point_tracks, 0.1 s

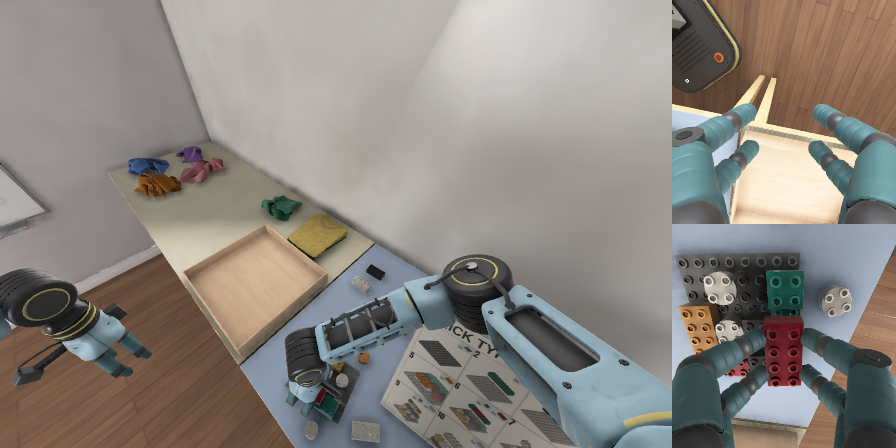R -59 391 557, -2 74 67, -50 57 -65, 24, tips 18 -21 129, 19 20 130, -19 20 130, -19 -20 130. L -427 266 480, 1 74 67, -86 -33 38, 46, tips 18 31 131, 19 -31 131, -19 -31 131, -19 31 131. Base. Camera 738, 0 -74 -67
0: (307.6, 371.4, 0.477)
1: (315.6, 377.9, 0.572)
2: (304.9, 397.2, 0.543)
3: (0.018, -0.021, 0.129)
4: (0.019, 0.020, 0.130)
5: (-0.019, 0.020, 0.130)
6: (-0.019, -0.020, 0.130)
10: (84.3, 326.7, 0.400)
11: (118.4, 344.2, 0.492)
12: (135.5, 361.6, 0.468)
13: (0.018, 0.031, 0.131)
14: (0.019, -0.031, 0.131)
15: (-0.019, -0.031, 0.131)
16: (-0.019, 0.031, 0.131)
base: (0.000, 0.000, 0.000)

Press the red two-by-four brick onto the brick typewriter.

0: (308.5, 371.1, 0.478)
1: (314.7, 380.8, 0.568)
2: (307.6, 393.5, 0.549)
3: (0.018, 0.007, 0.116)
4: (0.019, -0.023, 0.101)
5: (-0.019, -0.024, 0.100)
6: (-0.019, 0.023, 0.102)
10: (84.5, 326.6, 0.399)
11: (118.5, 344.2, 0.492)
12: (135.6, 361.6, 0.468)
13: (0.018, 0.032, 0.131)
14: (0.019, -0.030, 0.131)
